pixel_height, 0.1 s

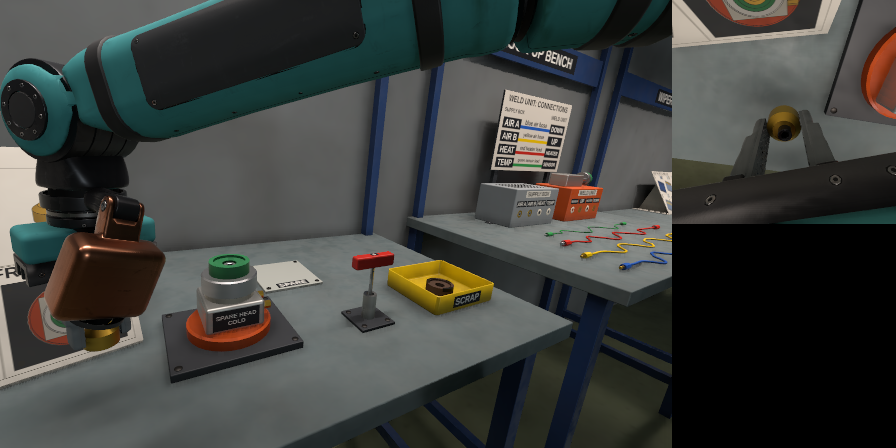R -244 218 326, 0 100 0, 60 0 80, 33. Camera 306, 2 24 97, 100 -7 0

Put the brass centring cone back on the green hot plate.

R144270139500508500492
